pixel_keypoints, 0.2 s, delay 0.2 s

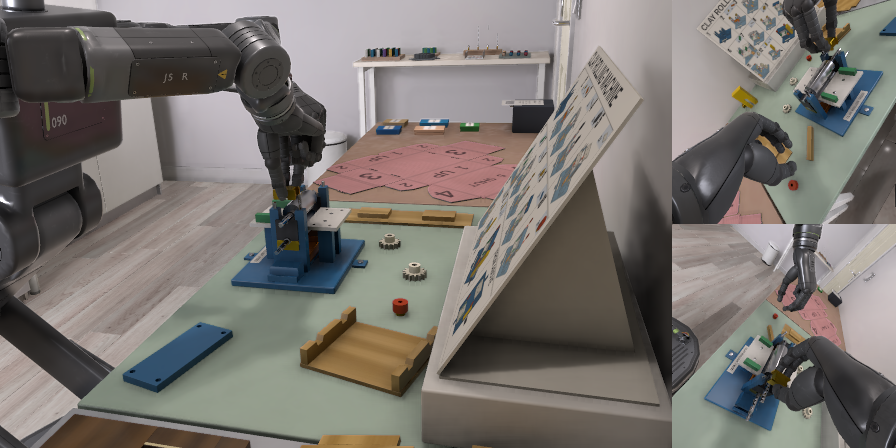R -72 -53 912, 6 92 38, 27 -39 88, 14, tips 15 32 124, 23 61 125, 6 61 125, -10 41 58, -20 38 54. L -66 -117 1139, 5 94 35, -75 -19 63, 19, tips 15 -30 125, 23 -64 126, 6 -64 126, -10 -40 66, -22 -39 60. Base. Camera 402, -5 -94 -34

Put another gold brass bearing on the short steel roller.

R441329503447455510451447496t502521493i498489496m500490496r500500500l501500500 L457301500454400502471404499t500500500i500500500m500500500r500500500l500500500 B500500500
